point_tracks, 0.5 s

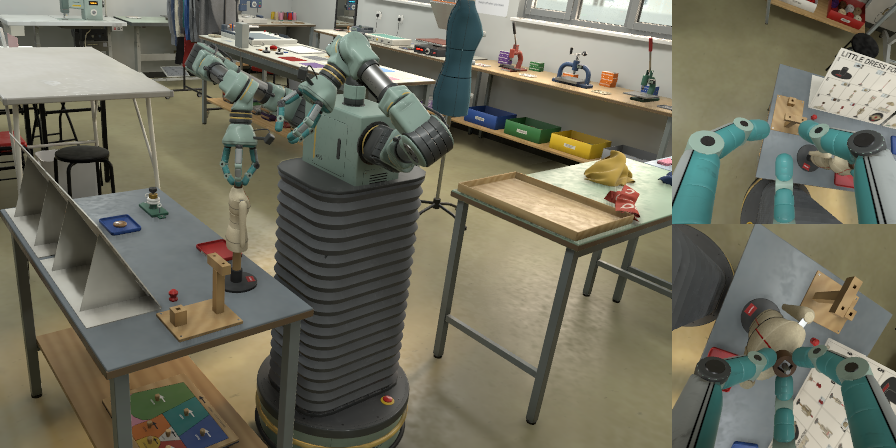R -260 -117 1722, -6 99 14, -81 3 -58, 19, tips 0 -17 146, 15 9 147, -15 9 147. L -108 -208 1478, -61 79 -4, -79 -61 1, 32, tips 0 24 146, 21 -12 146, -21 -12 146. Base. Camera 882, 8 -92 -38
0: (239.3, 134.0, 1.705)
1: (244.2, 179.4, 1.733)
2: (231.1, 179.3, 1.710)
3: (0.000, -0.017, 0.146)
4: (0.015, 0.009, 0.147)
5: (-0.015, 0.009, 0.147)
10: (319.7, 91.0, 1.482)
11: (278.8, 125.3, 1.478)
12: (296.9, 139.1, 1.478)
13: (0.000, 0.024, 0.146)
14: (0.021, -0.012, 0.146)
15: (-0.021, -0.012, 0.146)
base: (0.000, 0.000, 0.000)

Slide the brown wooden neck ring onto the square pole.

0: (239.2, 134.2, 1.705)
1: (245.0, 179.6, 1.734)
2: (230.1, 179.5, 1.709)
3: (0.000, -0.020, 0.147)
4: (0.018, 0.010, 0.147)
5: (-0.019, 0.010, 0.147)
10: (319.7, 91.0, 1.482)
11: (278.8, 125.2, 1.478)
12: (296.9, 139.1, 1.478)
13: (0.000, 0.025, 0.146)
14: (0.021, -0.011, 0.147)
15: (-0.020, -0.011, 0.147)
